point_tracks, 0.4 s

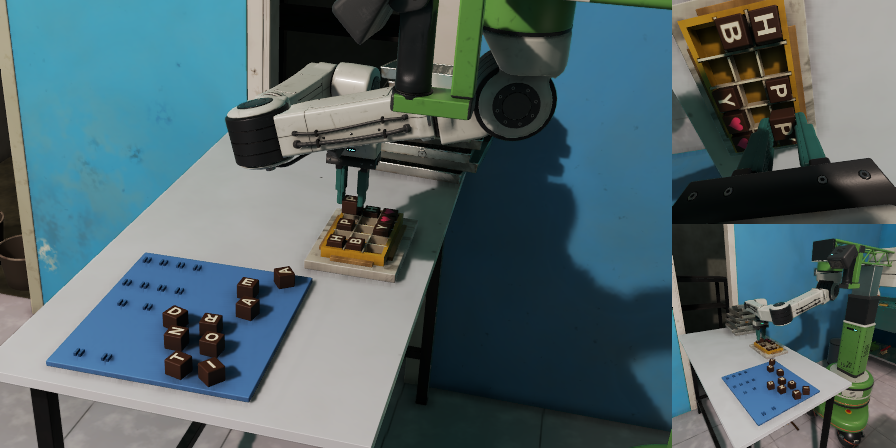R 30 -52 1736, -4 89 45, -97 -15 21, 29. Base. Camera 811, 4 -89 -45
0: (353.6, 137.9, 1.682)
1: (363.0, 198.0, 1.730)
2: (338.1, 194.3, 1.741)
base: (0.000, 0.000, 0.000)

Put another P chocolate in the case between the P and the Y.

0: (352.9, 148.6, 1.691)
1: (361.8, 208.0, 1.740)
2: (338.1, 204.4, 1.750)
